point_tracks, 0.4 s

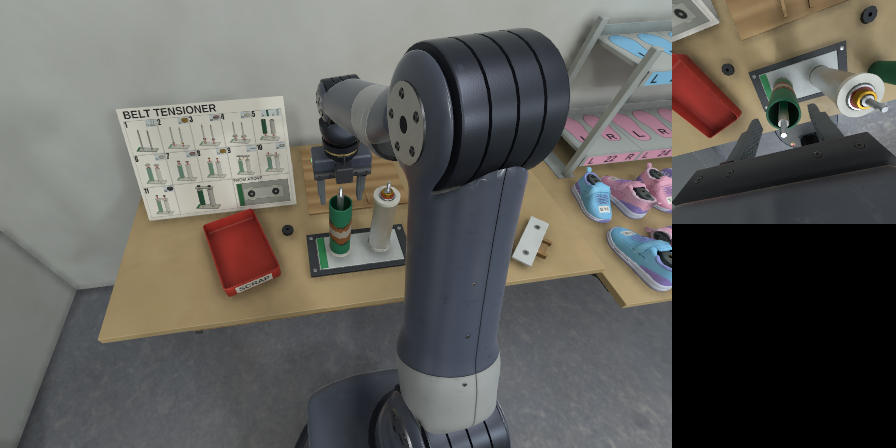R 11 -61 708, 1 63 77, 99 -12 9, 68. Base. Head -8 51. Camera 729, 0 -63 -78
0: (340.1, 149.8, 0.615)
1: (319.7, 197.1, 0.704)
2: (360.0, 192.4, 0.712)
base: (0.000, 0.000, 0.000)
head: (-0.140, 0.890)

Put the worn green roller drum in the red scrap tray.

0: (339.8, 165.1, 0.644)
1: (320.3, 208.6, 0.733)
2: (358.9, 203.7, 0.741)
head: (-0.142, 0.889)
